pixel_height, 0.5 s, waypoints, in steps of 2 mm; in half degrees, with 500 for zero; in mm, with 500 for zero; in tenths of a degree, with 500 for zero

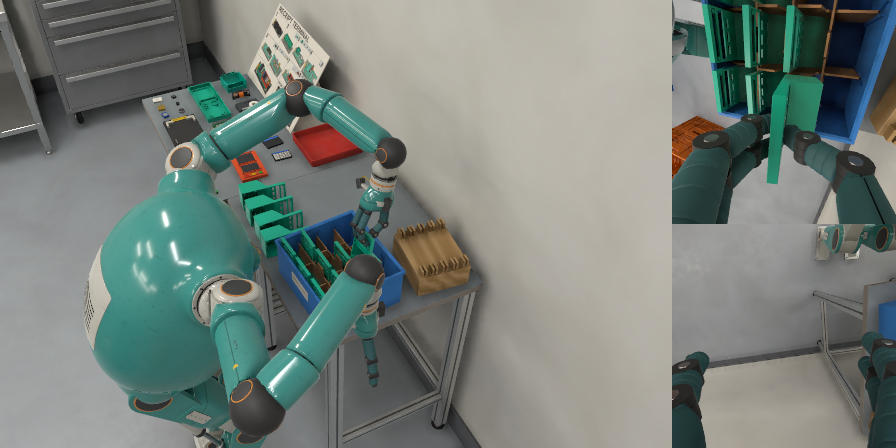R 52 1158 818, -1 100 0, -34 0 94, 126, tips 0 -75 146, 12 74 147, -12 74 147. L 80 1190 1170, -21 95 -22, 82 29 49, 0, tips 0 5 144, 12 -7 146, -12 -8 146. Base. Camera 2201, 0 70 72, 100 0 0

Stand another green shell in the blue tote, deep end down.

L369248491511500504500t500496498i500504499m500503499 B500500500
